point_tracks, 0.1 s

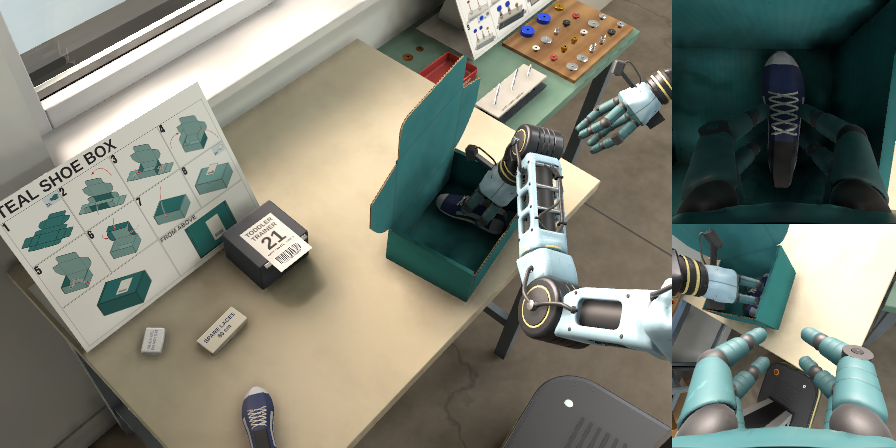R 489 -168 1321, -73 55 42, 22 -38 90, 35, tips 19 -25 131, 19 25 131, -19 25 131, -19 -25 131. L 279 -32 1342, -27 45 85, 57 -64 51, 26, tips 18 21 131, 19 -21 130, -19 -25 131, -19 23 131. Base. Camera 1866, 1 -61 -79
0: (646.0, 96.8, 1.271)
1: (590.6, 139.6, 1.297)
2: (587.6, 132.1, 1.346)
3: (0.019, -0.025, 0.131)
4: (0.019, 0.025, 0.131)
5: (-0.019, 0.025, 0.131)
6: (-0.019, -0.025, 0.131)
10: (507.3, 175.6, 1.239)
11: (483.2, 199.2, 1.354)
12: (472.2, 214.1, 1.330)
13: (0.018, 0.021, 0.131)
14: (0.019, -0.021, 0.130)
15: (-0.019, -0.025, 0.131)
16: (-0.019, 0.023, 0.131)
base: (0.000, 0.000, 0.000)

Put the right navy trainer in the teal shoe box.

0: (646.0, 96.9, 1.271)
1: (590.6, 139.8, 1.296)
2: (587.5, 132.1, 1.346)
4: (0.019, 0.026, 0.131)
10: (505.5, 180.6, 1.249)
11: (480.1, 205.7, 1.360)
12: (472.7, 215.9, 1.344)
13: (0.018, 0.007, 0.126)
14: (0.020, 0.001, 0.121)
15: (-0.018, 0.001, 0.121)
16: (-0.018, -0.001, 0.121)
